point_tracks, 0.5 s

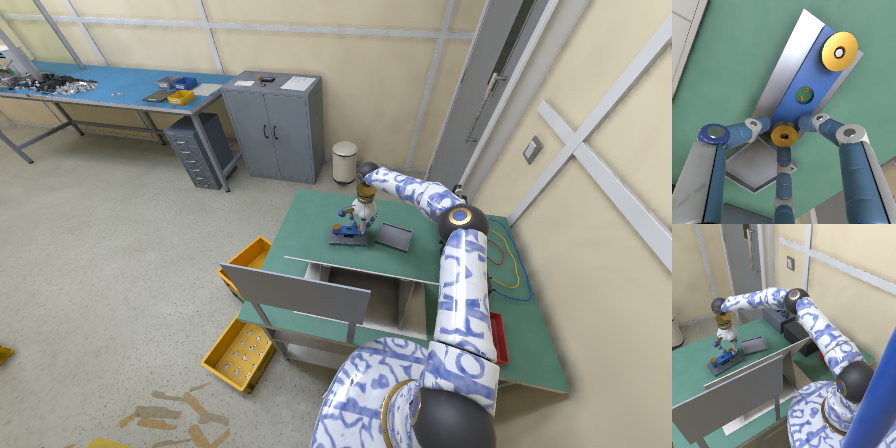R 99 12 916, 0 66 75, 8 -75 66, 38, tips 0 -26 146, 24 14 146, -23 13 147. Base. Head 11 49. Camera 766, 0 -66 -75
0: (363.5, 203.7, 0.825)
1: (360.6, 231.8, 0.897)
2: (360.7, 220.5, 0.935)
3: (0.000, -0.026, 0.146)
4: (0.024, 0.014, 0.146)
5: (-0.023, 0.013, 0.147)
base: (0.000, 0.000, 0.000)
head: (0.200, 0.849)

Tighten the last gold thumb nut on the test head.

0: (363.5, 203.7, 0.826)
1: (367.4, 228.9, 0.907)
2: (353.9, 223.3, 0.925)
3: (0.000, -0.027, 0.146)
